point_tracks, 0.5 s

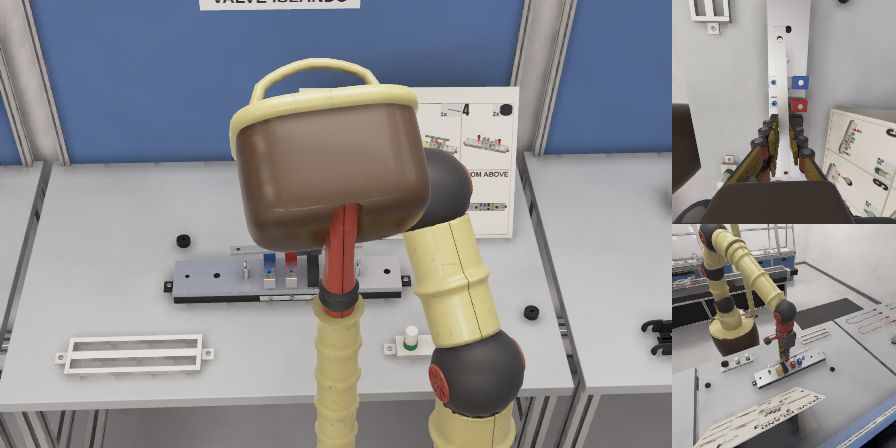R -50 30 1730, -2 70 71, -10 -71 70, 15. Base. Camera 1386, 1 -70 -72
0: (307.3, 191.6, 1.644)
1: (308.1, 246.9, 1.718)
2: (306.6, 232.7, 1.742)
base: (0.000, 0.000, 0.000)

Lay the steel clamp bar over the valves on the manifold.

0: (311.4, 203.1, 1.663)
1: (312.0, 255.7, 1.739)
2: (311.5, 244.2, 1.758)
